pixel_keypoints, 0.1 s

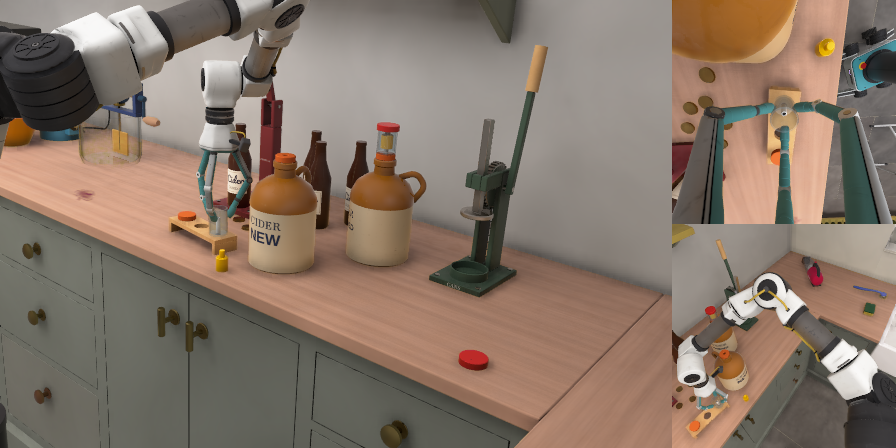R -257 -23 1594, -6 94 33, -95 4 -31, 35, tips 0 -23 198, 20 12 199, -21 14 199. Camera 598, 7 -94 -33

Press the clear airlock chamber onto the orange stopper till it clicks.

R383401499391479498373481501t500520494i475485490m527481489
